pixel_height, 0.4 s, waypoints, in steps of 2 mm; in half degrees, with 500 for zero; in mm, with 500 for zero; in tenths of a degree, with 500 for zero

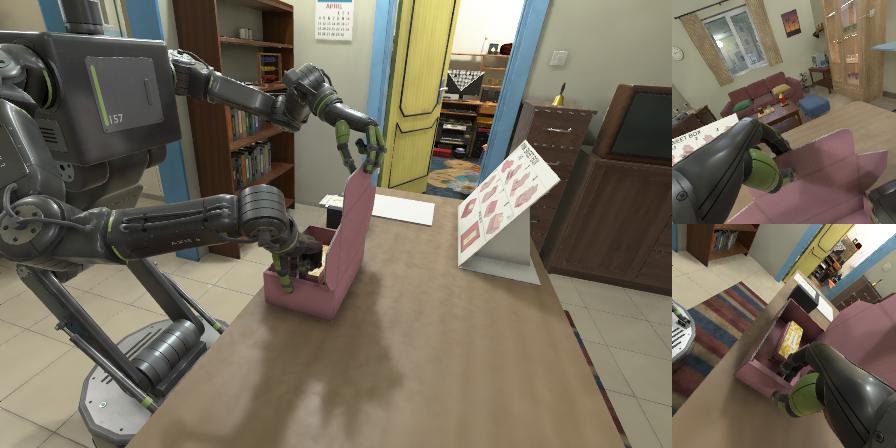R -64 399 525, 5 100 -2, 33 0 94, 15, tips 15 31 125, 24 61 126, 6 62 125, -10 40 66, -22 39 59. L 59 191 625, 16 89 -42, -90 31 31, 14, tips 15 -32 125, 23 -60 126, 7 -62 125, -10 -40 66, -21 -39 60. Base. Camera 1240, 2 45 89, 100 -5 0

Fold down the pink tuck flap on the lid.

R292285415500500500489t500508500i500498500m501495500r500500500l501500500 L360169522500500500486t499492500i500510499m500509500r500500500l500500499 B500501500
